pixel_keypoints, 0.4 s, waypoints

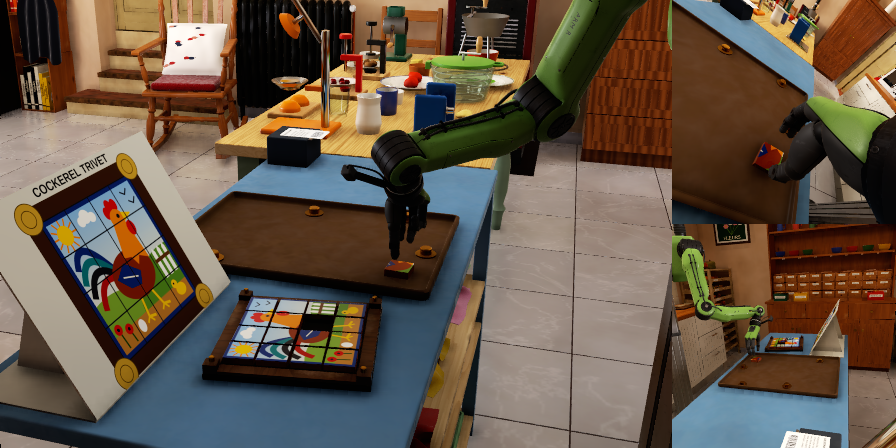R 114 34 1380, -1 91 41, 33 -38 86, 56, tips 15 11 124, 24 82 125, 6 83 125, -10 40 66. Base. Camera 605, 1 -93 -37

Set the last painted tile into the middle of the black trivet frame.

R565433499556541499567515499t500499500i500500500m500500500r500500500 B500500500
